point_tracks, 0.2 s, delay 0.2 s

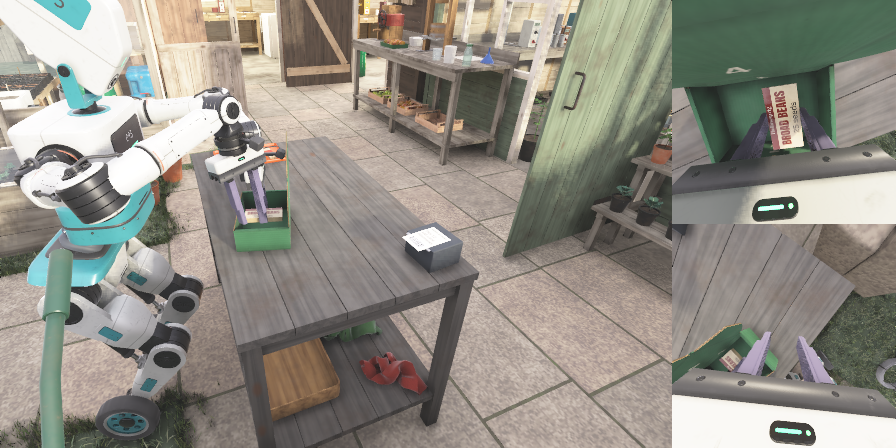R -209 -27 946, 13 83 55, -67 48 -56, 49. L -224 -33 1185, 7 83 55, 11 54 -84, 57. Base. Camera 689, 1 -84 -54
0: (238.1, 168.3, 0.880)
1: (261.7, 205.8, 0.965)
2: (239.6, 218.6, 0.927)
10: (255.8, 177.6, 1.119)
11: (262.3, 218.8, 1.153)
12: (263.6, 206.1, 1.217)
base: (0.000, 0.000, 0.000)

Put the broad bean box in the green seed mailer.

0: (238.1, 168.4, 0.880)
1: (261.7, 205.9, 0.965)
2: (239.6, 218.7, 0.927)
10: (258.6, 194.6, 1.151)
11: (265.2, 235.1, 1.180)
12: (266.3, 220.2, 1.253)
